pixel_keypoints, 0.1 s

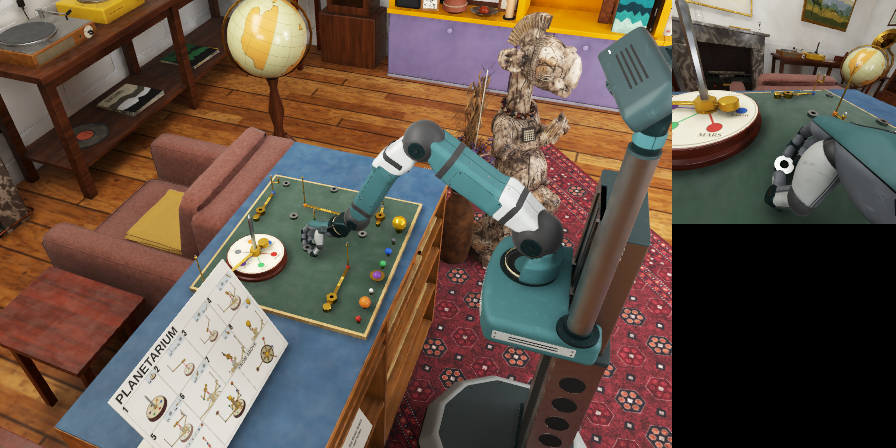R -92 81 1778, -44 80 40, -43 -58 69, 11, tips 17 27 106, 18 64 108, 6 43 73. Base. Camera 1241, -4 -75 -66

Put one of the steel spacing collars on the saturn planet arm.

R486488497470538500468532495t501504499i501495498m500500497 B500500500
